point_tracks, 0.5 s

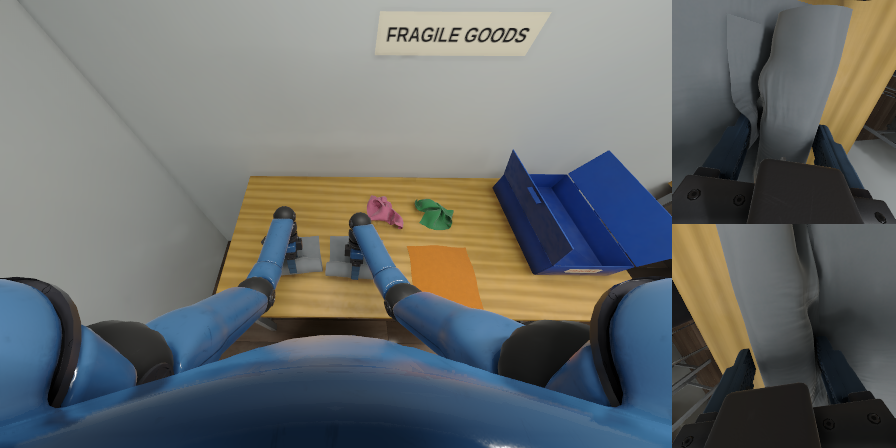R 76 185 908, -4 85 52, 7 -52 85, 67. L -173 163 919, 5 85 52, 9 51 -85, 67. Base. Head 0 58. Camera 901, 0 -53 -85
0: (356.4, 245.1, 0.845)
1: (353.8, 276.5, 0.871)
2: (353.8, 261.6, 0.945)
10: (288.2, 238.9, 0.857)
11: (292.0, 270.1, 0.882)
12: (293.6, 256.0, 0.956)
base: (0.000, 0.000, 0.000)
head: (-0.001, 1.011)

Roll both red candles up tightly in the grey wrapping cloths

0: (356.3, 253.9, 0.812)
1: (353.4, 279.0, 0.881)
2: (354.1, 259.3, 0.934)
10: (287.8, 247.4, 0.824)
11: (292.7, 272.8, 0.891)
12: (293.1, 254.0, 0.945)
